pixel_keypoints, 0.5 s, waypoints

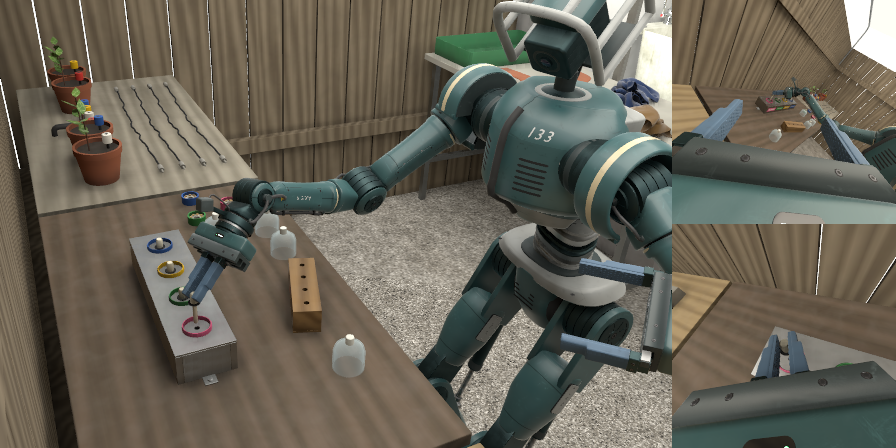R -249 120 1148, -46 83 -31, -84 -29 46, 13. L 297 97 793, -90 -19 40, 41 -69 60, 110. Base. Camera 825, 4 -87 -50

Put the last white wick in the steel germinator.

R393544516365633517354625515 L849654500 B500500500
